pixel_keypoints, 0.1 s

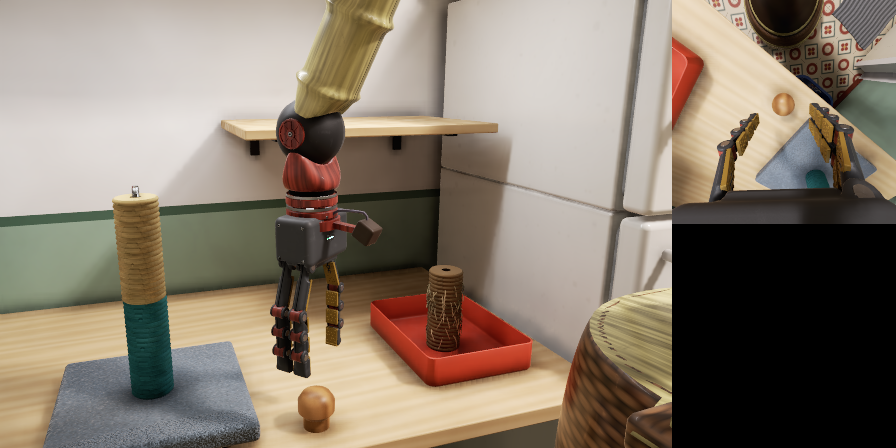R -28 160 728, 1 97 24, -52 21 -83, 81. Camera 445, 0 -97 -24

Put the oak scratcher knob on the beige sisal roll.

R476558501496667498457710506
